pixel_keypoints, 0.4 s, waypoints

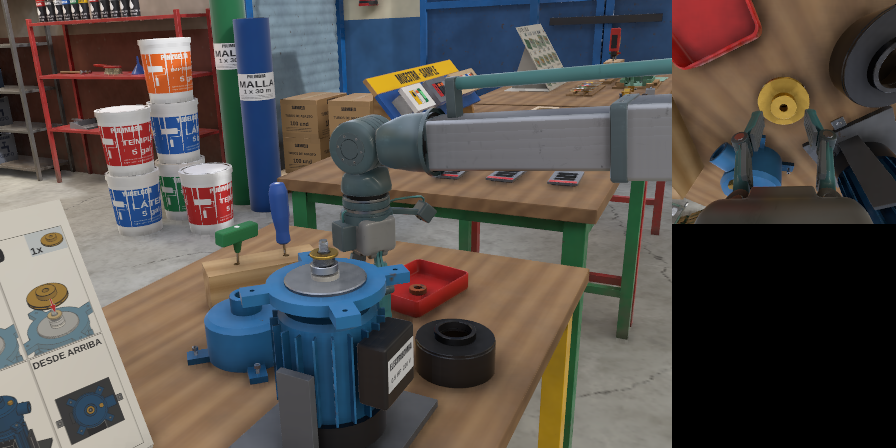R 48 112 897, 5 95 31, 46 25 -85, 52. Base. Camera 451, -5 -95 -31

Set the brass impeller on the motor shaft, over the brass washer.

R531534514 B500500500
